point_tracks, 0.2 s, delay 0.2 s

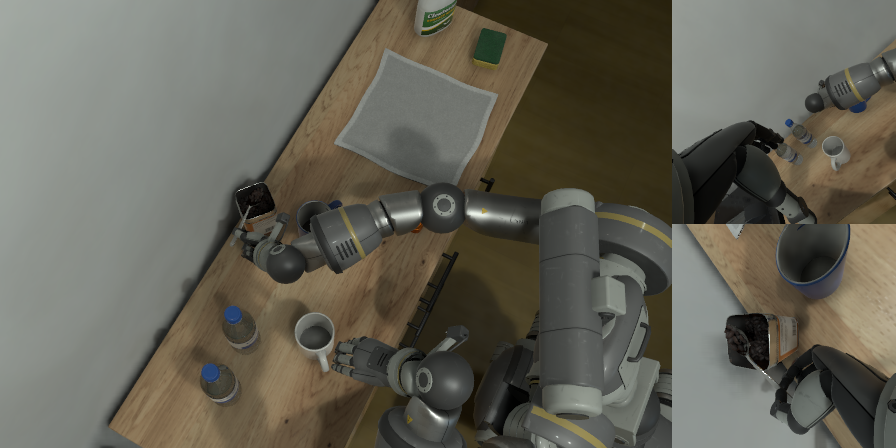R -209 15 1467, -86 -36 36, 32 16 93, 0, tips 16 32 91, 17 42 91, 6 38 53, -9 36 47, -18 35 43. L 58 213 1081, 0 38 92, 88 44 -18, 81, tips 13 10 103, 18 -89 104, 3 -90 105, -11 -90 102, -24 -88 86. Camera 1470, 0 -38 -92
0: (282.8, 252.0, 1.424)
1: (232.7, 229.5, 1.458)
2: (237.0, 231.0, 1.477)
3: (0.016, 0.032, 0.091)
4: (0.017, 0.042, 0.091)
5: (0.006, 0.038, 0.053)
6: (-0.009, 0.036, 0.047)
7: (-0.018, 0.035, 0.043)
10: (377.6, 344.5, 0.970)
11: (402.5, 377.6, 1.072)
12: (344.0, 346.7, 1.090)
13: (0.013, 0.010, 0.103)
14: (0.018, -0.089, 0.104)
15: (0.003, -0.090, 0.105)
16: (-0.011, -0.090, 0.102)
17: (-0.024, -0.088, 0.086)

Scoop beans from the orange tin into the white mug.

0: (286.1, 249.1, 1.397)
1: (233.7, 228.7, 1.430)
2: (238.2, 230.0, 1.449)
3: (0.016, 0.043, 0.085)
4: (0.018, 0.031, 0.083)
7: (-0.018, 0.034, 0.043)
10: (377.8, 344.5, 0.970)
11: (402.6, 377.5, 1.072)
12: (344.2, 346.6, 1.090)
